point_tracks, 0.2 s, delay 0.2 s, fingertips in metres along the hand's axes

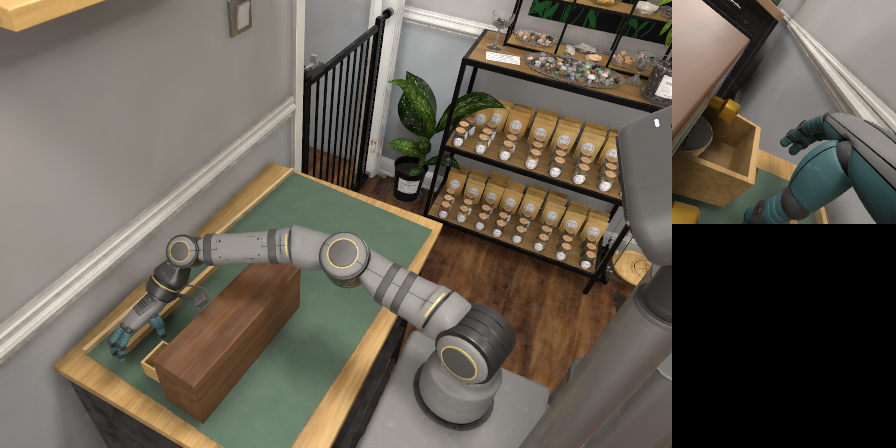R -386 245 973, -15 85 51, -74 24 -63, 69, tips 13 -1 104, 18 80 106, 3 80 105. Base. Camera 939, 7 -73 -68
0: (137.2, 299.6, 0.912)
1: (162.0, 337.5, 1.001)
2: (117.8, 355.5, 0.945)
3 thumb: (0.013, -0.001, 0.104)
4 index: (0.018, 0.080, 0.106)
5 middle: (0.003, 0.080, 0.105)
base: (0.000, 0.000, 0.000)

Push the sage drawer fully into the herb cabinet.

0: (120.0, 308.0, 0.904)
1: (147.5, 349.6, 0.984)
2: (100.2, 365.0, 0.933)
3 thumb: (0.013, -0.001, 0.105)
